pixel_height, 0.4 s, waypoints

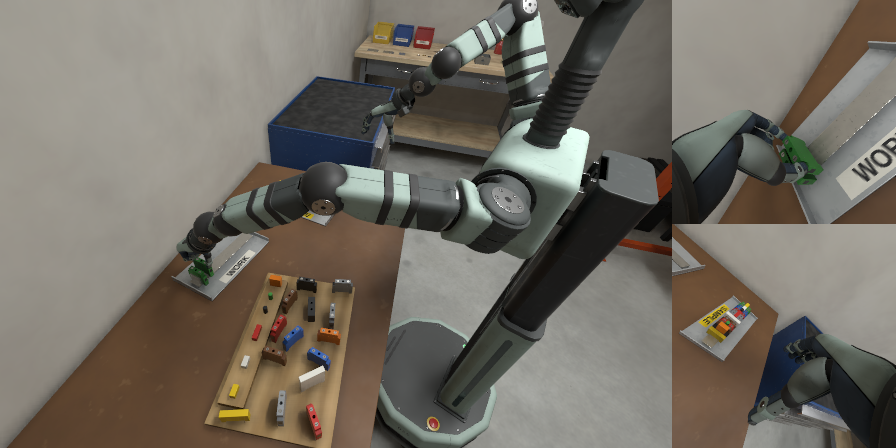R 151 440 888, 0 100 0, -82 0 58, 81, tips 13 -10 103, 18 89 104, 3 89 105, -11 90 102. L -327 651 543, 0 100 -1, 90 0 -45, 24, tips 13 -14 104, 13 -63 105, 5 -38 52, -8 -36 47. Base. Camera 718, 3 68 74, 100 -5 0

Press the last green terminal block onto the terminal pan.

R377135278 L197266056501501500485t501485498i501513497m500500500r500500500 B500500500
